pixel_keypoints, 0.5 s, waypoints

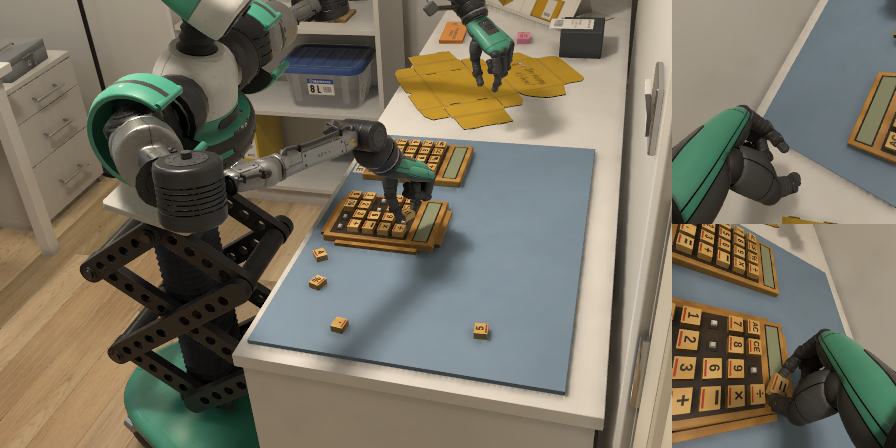R 128 -25 1424, 9 85 52, 76 -40 52, 10, tips 15 30 124, 15 65 126, 7 45 63, -10 43 56, -22 42 51. L 329 -306 1696, 8 83 55, -60 -40 69, 15, tips 15 -26 124, 15 -68 126, 6 -43 74, -10 -41 65, -21 -39 60. Base. Camera 844, -9 -83 -55

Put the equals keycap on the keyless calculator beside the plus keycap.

R505396530508485528512477527t502515495i502485495m500499501r500499500l501500500 L651210500644287499654291501t500500500i500500500m500500500r500500500l500500500 B500500500
